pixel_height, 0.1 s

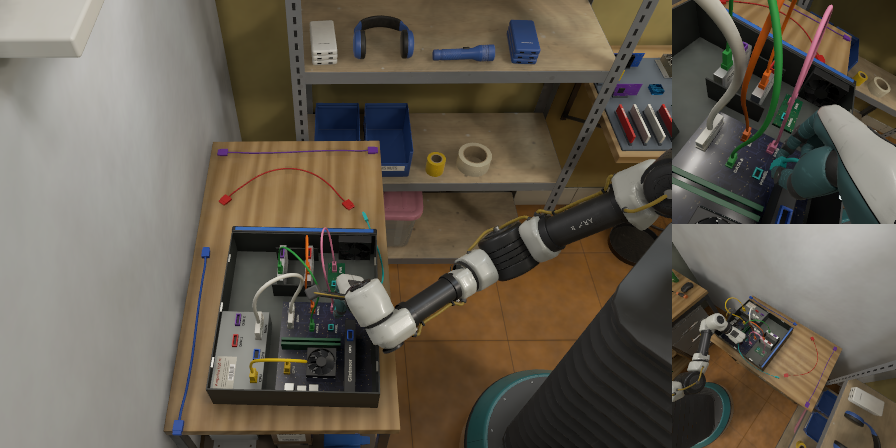R 0 1119 588, -24 97 -10, 2 11 99, 0, tips 14 38 124, 16 59 125, 7 45 63, -10 42 57, -22 42 51. Base. Camera 1215, 0 81 59, 100 0 0

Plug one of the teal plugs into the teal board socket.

R336309096t504521491i504480491m500500500r500500500l500500500 B500500500
